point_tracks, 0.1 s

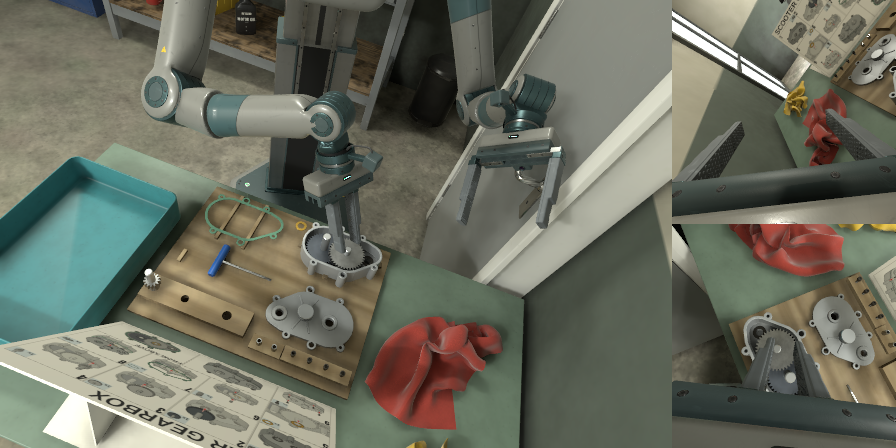R 24 35 807, 13 83 54, -76 43 -49, 30. L 282 -10 686, -34 90 -28, -68 -3 73, 128. Base. Camera 757, 18 -58 -79
0: (339.4, 188.4, 0.742)
1: (355.7, 234.9, 0.819)
2: (337.2, 246.1, 0.795)
10: (513.6, 158.0, 0.720)
11: (459.6, 216.3, 0.740)
12: (544.4, 218.2, 0.632)
base: (0.000, 0.000, 0.000)

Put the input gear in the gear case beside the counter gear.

0: (311.4, 186.7, 0.718)
1: (330.0, 236.0, 0.793)
2: (309.1, 246.4, 0.770)
10: (513.6, 157.9, 0.720)
11: (459.5, 216.3, 0.740)
12: (544.3, 218.2, 0.632)
